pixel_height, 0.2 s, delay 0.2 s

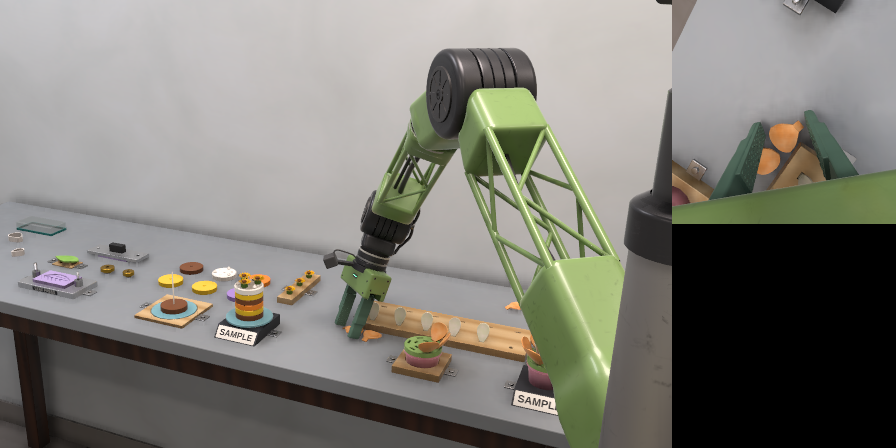R 34 689 1369, -31 94 -14, -41 0 91, 52. Base. Camera 695, 1 32 95, 100 -2 0

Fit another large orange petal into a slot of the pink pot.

R346327011500500500492 B500500500
